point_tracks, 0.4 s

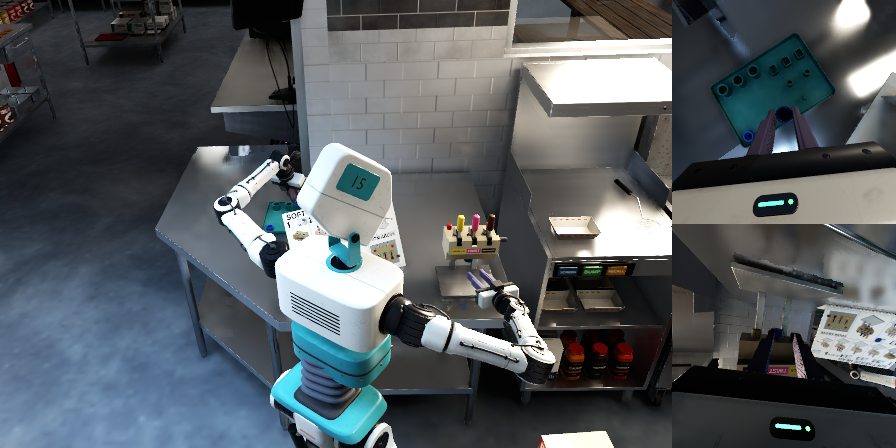R 477 174 2001, -26 -38 89, -96 18 -20, 35. L -152 -94 2348, 21 54 82, 89 24 -39, 29. Base. Camera 1397, -4 -83 -56
0: (492.6, 291.0, 1.894)
1: (482.4, 272.4, 2.006)
2: (467.6, 275.6, 1.995)
10: (288.7, 181.6, 2.250)
11: (302.4, 200.8, 2.338)
12: (291.8, 198.1, 2.358)
base: (0.000, 0.000, 0.000)

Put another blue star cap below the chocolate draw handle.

0: (489.6, 302.5, 1.824)
1: (479.0, 282.1, 1.938)
2: (459.9, 287.4, 1.920)
10: (291.4, 170.6, 2.160)
11: (303.2, 190.7, 2.251)
12: (298.9, 189.4, 2.260)
